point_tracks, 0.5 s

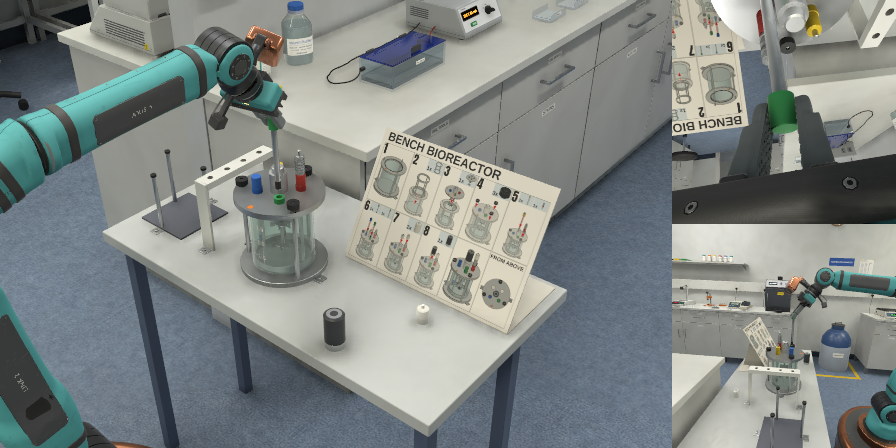R -122 -202 1591, 32 37 87, -87 -26 43, 20. Camera 1072, -3 -84 -55
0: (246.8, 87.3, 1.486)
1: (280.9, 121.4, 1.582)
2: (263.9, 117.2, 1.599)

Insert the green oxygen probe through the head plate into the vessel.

0: (247.7, 93.1, 1.493)
1: (277.4, 125.8, 1.593)
2: (268.7, 123.6, 1.601)
